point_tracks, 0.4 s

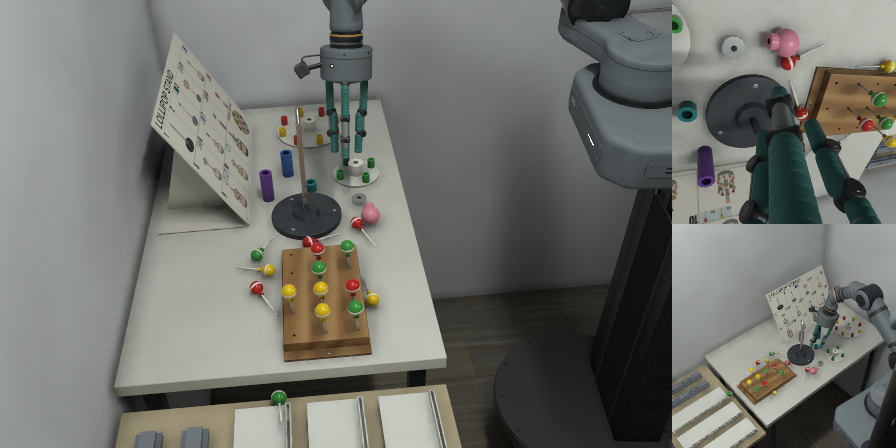R 20 -154 1368, 1 93 37, 83 20 -51, 39. Base. Camera 906, -4 -77 -63
0: (345.2, 86.7, 1.323)
1: (332.9, 144.4, 1.383)
2: (357.7, 148.7, 1.353)
base: (0.000, 0.000, 0.000)

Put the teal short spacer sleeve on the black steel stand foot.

0: (333.8, 92.5, 1.369)
1: (325.1, 147.5, 1.435)
2: (342.9, 153.4, 1.391)
